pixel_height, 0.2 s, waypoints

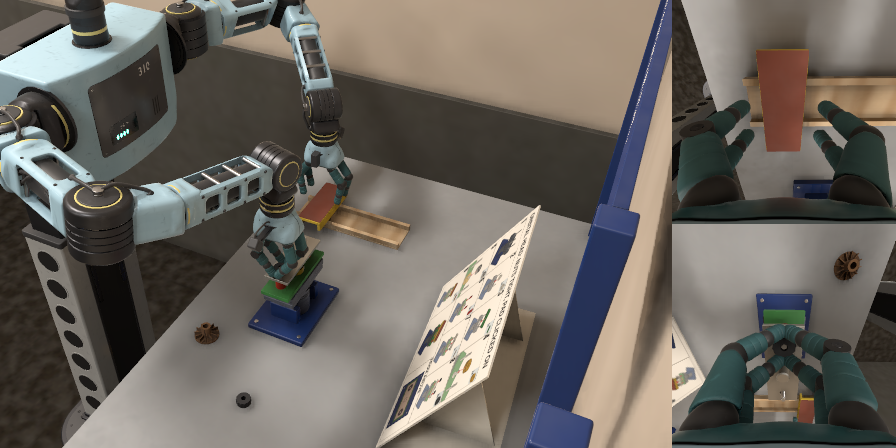R -92 876 956, 0 100 0, -91 0 41, 0, tips 19 -5 130, 19 6 130, -19 6 130, -19 -6 130. L -17 962 1308, 0 100 -1, 90 0 -44, 70, tips 19 43 131, 19 -43 131, -19 -43 131, -19 43 131. Base. Camera 1035, 1 63 78, 100 -1 0

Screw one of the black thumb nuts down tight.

R279265159500619500501t500510495i500486493m500485492r500513493 L323189074500498500501i500500500m500500500r500501500 B500500500
